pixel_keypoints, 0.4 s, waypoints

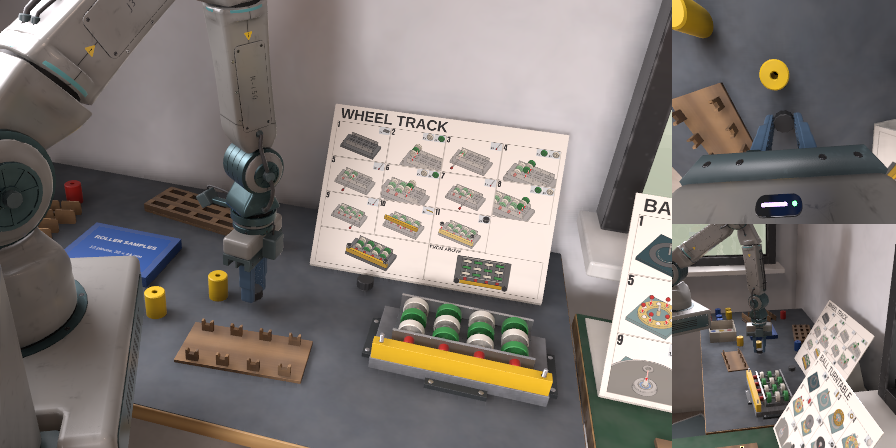R -136 106 1031, -6 86 50, 37 -45 81, 28. Base. Camera 648, 7 -87 -50

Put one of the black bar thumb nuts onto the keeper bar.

R436461451429570458440552451 B500500500
